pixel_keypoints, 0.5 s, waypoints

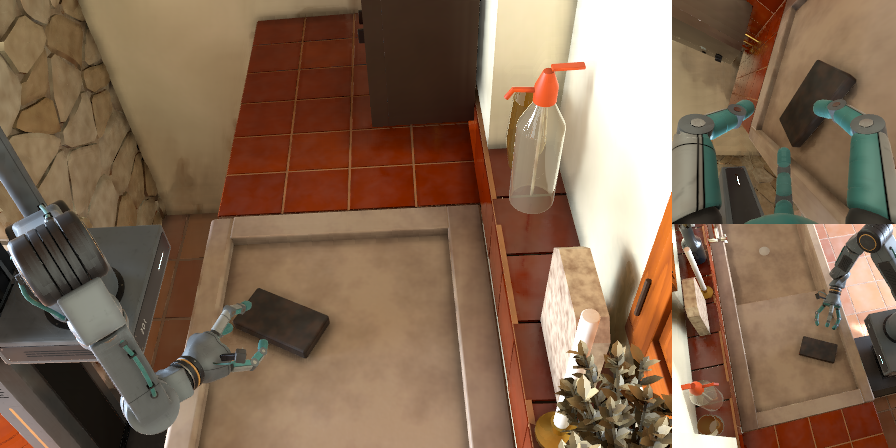R -174 195 1309, 50 -37 78, -9 88 47, 76, tips 0 -46 147, 40 23 147, -40 23 147. Camera 2044, -11 -67 -73

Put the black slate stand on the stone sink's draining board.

R362688480405584468403689493t500466499i528516500m472516500
